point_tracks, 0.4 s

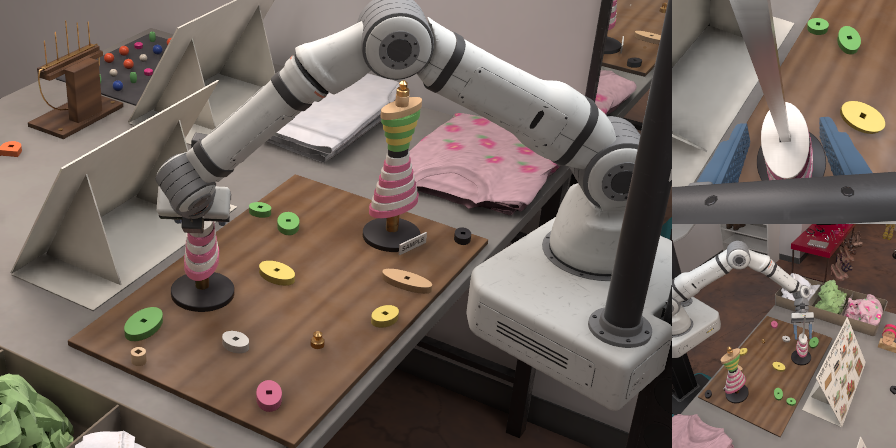R -226 -11 1862, -2 23 97, 100 5 1, 62. Camera 1144, 4 -85 -52
0: (191.9, 198.4, 1.745)
1: (174.5, 215.1, 1.861)
2: (223.8, 217.5, 1.862)

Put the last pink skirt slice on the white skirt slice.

0: (191.6, 202.0, 1.719)
1: (173.9, 218.6, 1.836)
2: (223.9, 221.0, 1.837)
